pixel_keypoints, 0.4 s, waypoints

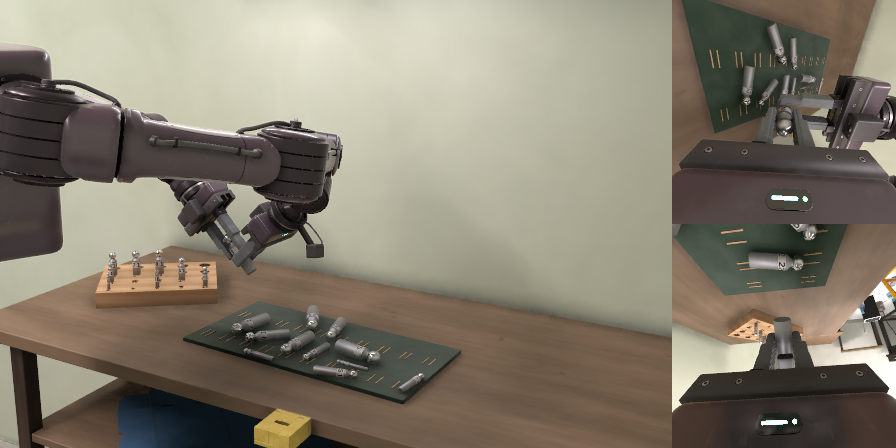R -169 62 1470, -61 58 54, -53 21 -82, 22. L -188 45 1478, 60 78 -18, 60 -59 -54, 22. Base. Camera 586, 2 -97 -25

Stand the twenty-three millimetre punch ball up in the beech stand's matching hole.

R445492500417542504398553495 L363460500402530504396539496 B500500500
